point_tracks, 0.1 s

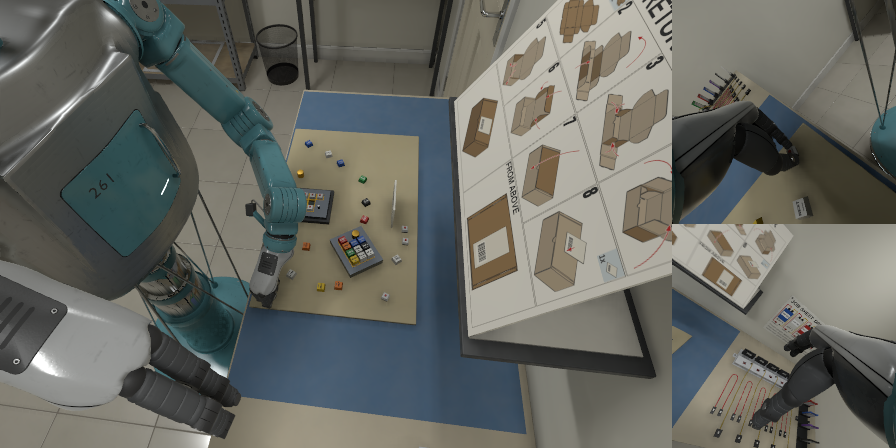R -132 107 281, 3 56 83, 95 25 -20, 96, tips 15 -12 123, 21 106 124, 4 106 125. L -140 152 861, 3 56 83, 34 -78 52, 3, tips 15 -32 125, 16 -57 126, 6 -43 74. Base. Camera 818, -3 -56 -83
0: (37.4, 311.1, 0.182)
1: (80.6, 349.6, 0.293)
2: (220.8, 403.0, 0.269)
3: (0.015, -0.012, 0.123)
4: (0.021, 0.106, 0.124)
5: (0.004, 0.106, 0.125)
10: (259.7, 267.0, 0.762)
11: (272.5, 288.6, 0.867)
12: (268.0, 297.9, 0.855)
13: (0.015, -0.032, 0.125)
14: (0.016, -0.057, 0.126)
15: (0.006, -0.043, 0.074)
base: (0.000, 0.000, 0.000)

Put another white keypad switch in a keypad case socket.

10: (260.0, 263.5, 0.762)
11: (272.5, 286.0, 0.866)
12: (268.5, 294.2, 0.856)
13: (0.016, -0.040, 0.122)
14: (0.017, -0.049, 0.123)
15: (0.006, -0.043, 0.071)
